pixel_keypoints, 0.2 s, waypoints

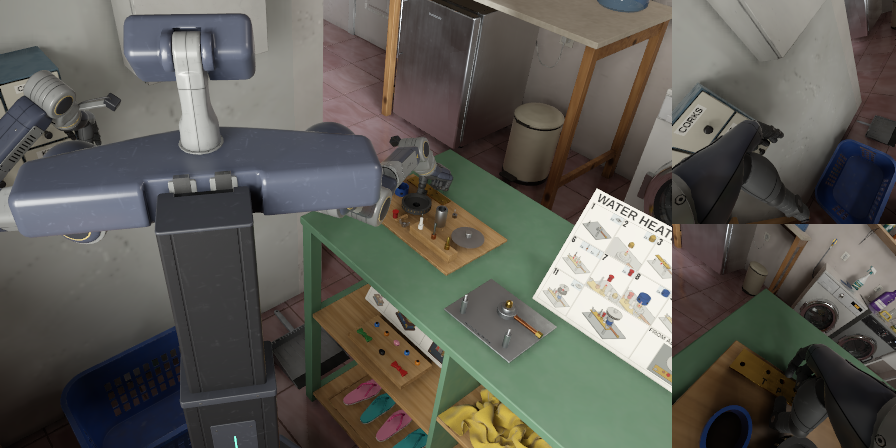R 278 -90 1847, -4 75 66, 80 -37 47, 18, tips 17 24 106, 17 69 107, 7 45 64, -10 42 57, -22 41 52. L -535 -151 1370, -2 77 63, 17 63 -76, 96, tips 15 12 123, 21 -106 124, 4 -106 125, -13 -107 122, -28 -102 104. Base. Camera 1102, 2 -77 -64

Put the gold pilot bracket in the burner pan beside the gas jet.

R606414492590454503595451499t501510497i502489496m500500501r500500500l500500500 L244323500t500500500l500497498 B500500500
